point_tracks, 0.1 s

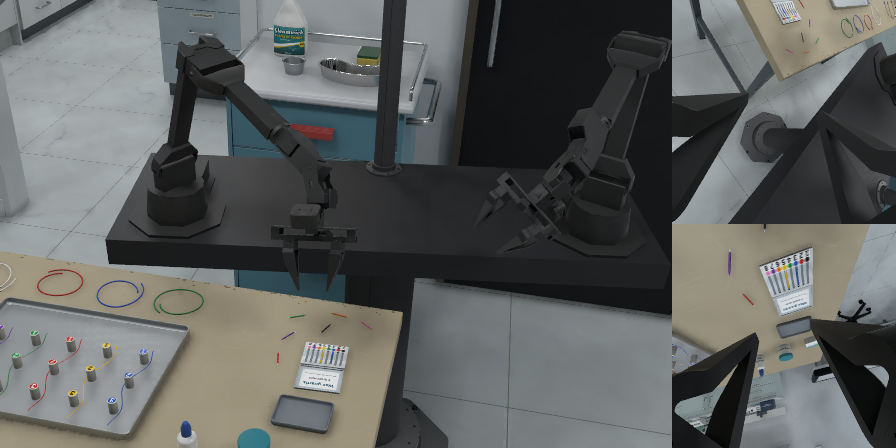R -41 107 1382, -4 100 1, 99 4 -15, 50. L 293 24 1472, -72 65 23, -49 -72 49, 66. Camera 953, 3 -85 -52
0: (314.1, 215.9, 1.381)
1: (292.4, 282.6, 1.387)
2: (331.1, 284.5, 1.376)
10: (539.6, 193.8, 1.444)
11: (476.7, 219.4, 1.494)
12: (503.5, 252.6, 1.451)

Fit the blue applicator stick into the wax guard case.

0: (310.3, 211.4, 1.385)
1: (288.8, 278.0, 1.391)
2: (327.4, 279.8, 1.380)
